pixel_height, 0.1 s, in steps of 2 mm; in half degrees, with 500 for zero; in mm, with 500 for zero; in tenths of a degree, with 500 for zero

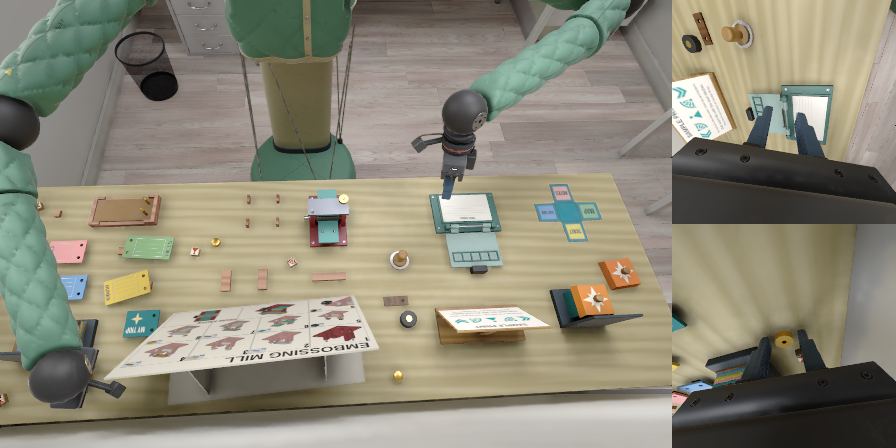R -526 905 33, -34 94 1, -5 0 -100, 38. L 300 767 457, 9 95 -30, 27 26 93, 32. Base. Camera 1722, 3 91 42, 100 -4 0

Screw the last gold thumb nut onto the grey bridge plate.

R084377408500500499475 L446188477 B500500500
